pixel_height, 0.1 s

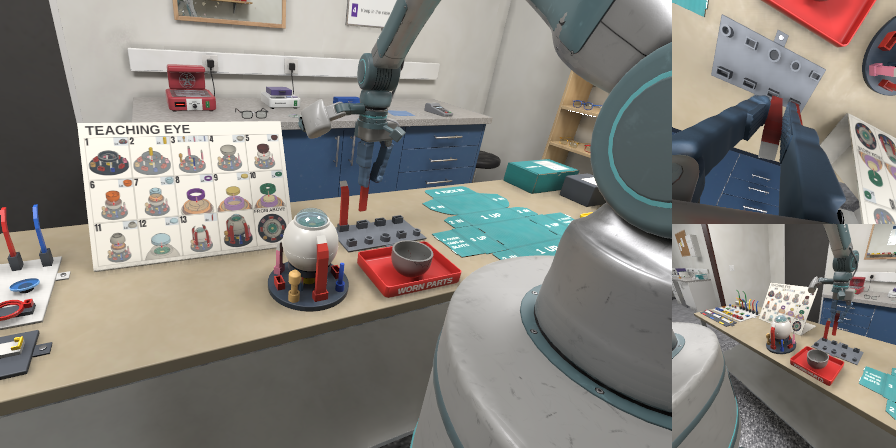R 98 331 888, 0 100 0, -85 0 -53, 19. Base. Camera 481, 4 46 89, 100 -8 0

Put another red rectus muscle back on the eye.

R363179162500481500490 B500500500
